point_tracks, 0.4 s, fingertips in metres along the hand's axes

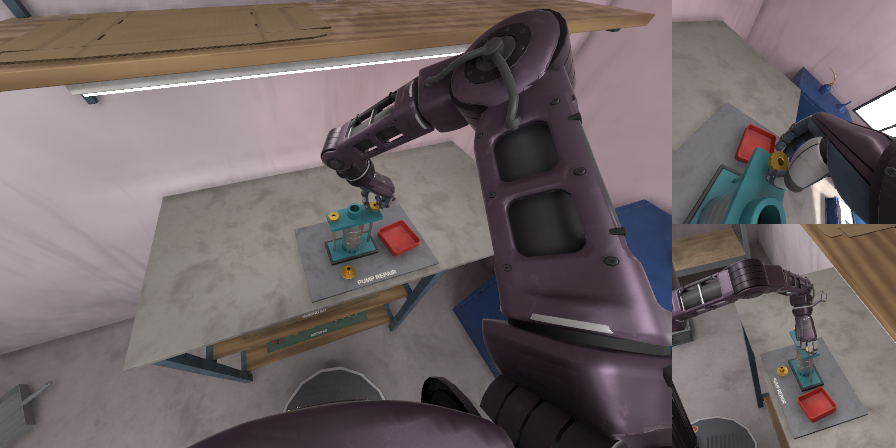R 103 -52 582, 0 63 78, 99 -11 9, 24, tips 13 20 105, 20 57 105, 5 56 106, -8 34 55, -18 33 50. Base. Head -7 52. Camera 1518, 0 -62 -78
0: (381.8, 164.7, 0.489)
1: (366.2, 203.9, 0.581)
2: (382.6, 202.2, 0.584)
3 thumb: (0.013, 0.020, 0.105)
4 index: (0.020, 0.057, 0.105)
5 middle: (0.005, 0.056, 0.106)
6 ring: (-0.008, 0.034, 0.055)
7 little: (-0.018, 0.033, 0.050)
base: (0.000, 0.000, 0.000)
head: (-0.122, 0.901)

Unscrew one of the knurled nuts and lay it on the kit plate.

0: (382.5, 164.4, 0.489)
1: (367.5, 204.7, 0.578)
2: (382.3, 200.9, 0.587)
3 thumb: (0.013, 0.019, 0.105)
4 index: (0.020, 0.050, 0.105)
5 middle: (0.005, 0.055, 0.105)
